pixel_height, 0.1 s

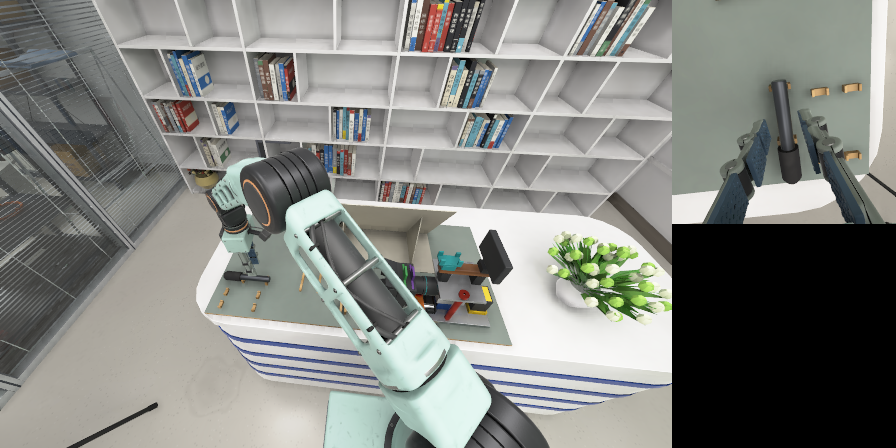R -266 677 476, 1 100 0, 3 0 -100, 34. Base. Camera 786, 0 72 70, 100 0 0

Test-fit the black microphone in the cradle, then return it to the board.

R248267090501512501500 B500500500
